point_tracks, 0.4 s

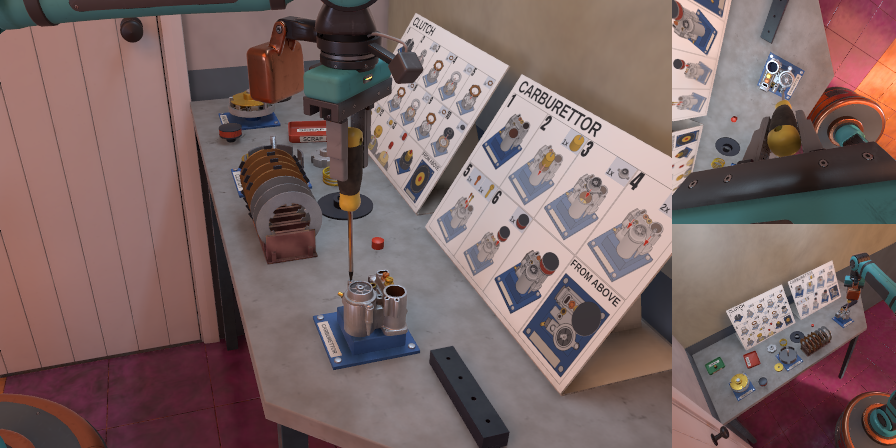R 16 -72 772, 1 87 50, -57 42 -71, 33. Camera 581, 0 -87 -50
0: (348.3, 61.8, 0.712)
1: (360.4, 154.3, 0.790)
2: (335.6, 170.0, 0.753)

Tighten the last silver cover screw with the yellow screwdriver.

0: (348.4, 63.4, 0.715)
1: (366.8, 163.0, 0.774)
2: (330.3, 162.9, 0.775)
